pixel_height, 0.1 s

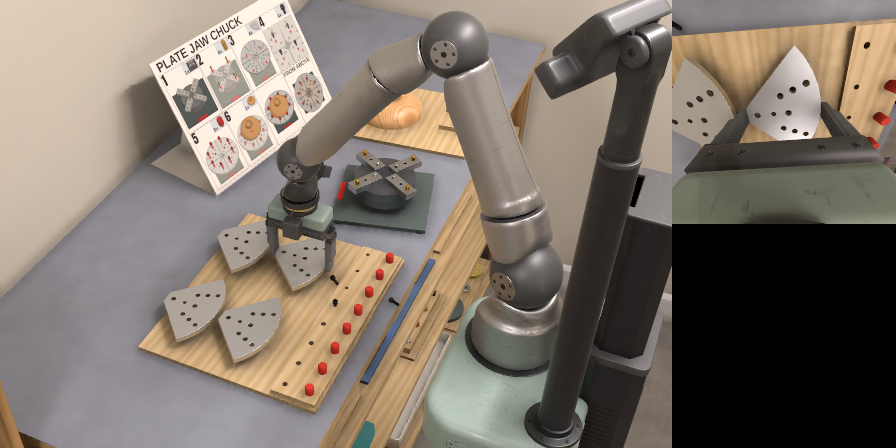R -62 1166 1285, 0 100 0, 92 0 -39, 102. Base. Camera 1205, 0 65 76, 100 0 0

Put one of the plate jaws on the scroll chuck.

R301252045500500500490
